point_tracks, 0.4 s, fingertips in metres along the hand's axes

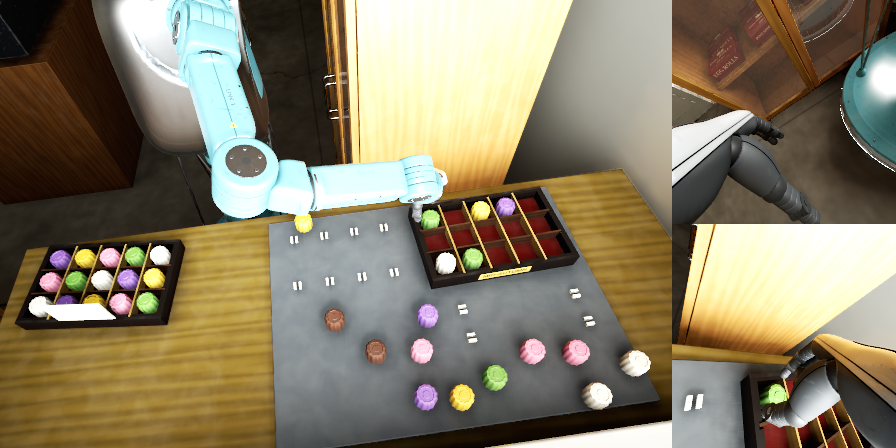R 191 -36 925, 6 60 80, 57 -68 46, 27, tips 15 17 125, 15 76 126, 6 43 73. L -379 -339 1692, -26 65 72, -91 8 -40, 96, tips 15 12 123, 21 -106 124, 4 -106 125. Base. Camera 1642, -6 -58 -81
0: (430.4, 167.3, 0.829)
1: (418.7, 213.6, 0.914)
2: (429.1, 199.1, 0.936)
3 thumb: (0.015, 0.017, 0.125)
4 index: (0.015, 0.076, 0.126)
5 middle: (0.006, 0.043, 0.073)
10: (242.0, 111.5, 1.606)
11: (223.7, 136.7, 1.668)
12: (253.3, 136.9, 1.715)
13 thumb: (0.015, 0.012, 0.123)
14 index: (0.021, -0.106, 0.124)
15 middle: (0.004, -0.106, 0.125)
base: (0.000, 0.000, 0.000)

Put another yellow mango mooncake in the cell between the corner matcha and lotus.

0: (386.5, 166.7, 0.833)
1: (380.4, 213.2, 0.917)
2: (389.1, 198.0, 0.941)
3 thumb: (0.015, 0.018, 0.125)
5 middle: (0.006, 0.044, 0.074)
10: (242.0, 111.5, 1.605)
11: (223.7, 136.7, 1.668)
12: (253.2, 136.9, 1.715)
